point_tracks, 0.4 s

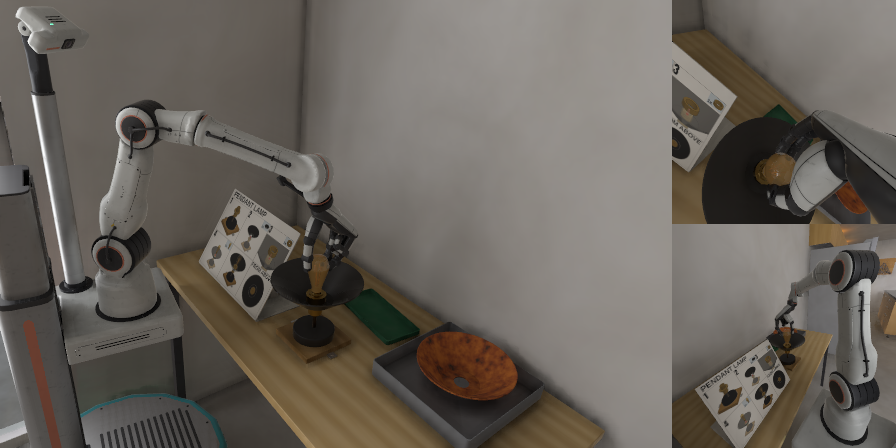R -47 108 1319, -26 93 26, 68 -2 74, 53, tips 20 27 177, 34 100 178, 9 102 178, -14 59 80, -31 59 72. Camera 905, 8 -91 -42
0: (329.0, 221.4, 1.288)
1: (308.3, 263.5, 1.292)
2: (327.1, 261.4, 1.345)
3: (0.020, 0.027, 0.177)
4: (0.034, 0.100, 0.178)
5: (0.009, 0.102, 0.178)
6: (-0.014, 0.059, 0.080)
7: (-0.031, 0.059, 0.072)

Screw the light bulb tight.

0: (331.0, 224.3, 1.274)
1: (307.4, 261.1, 1.309)
2: (327.6, 265.1, 1.325)
3: (0.024, 0.046, 0.174)
4: (0.033, 0.089, 0.176)
5: (0.009, 0.093, 0.175)
6: (-0.015, 0.061, 0.079)
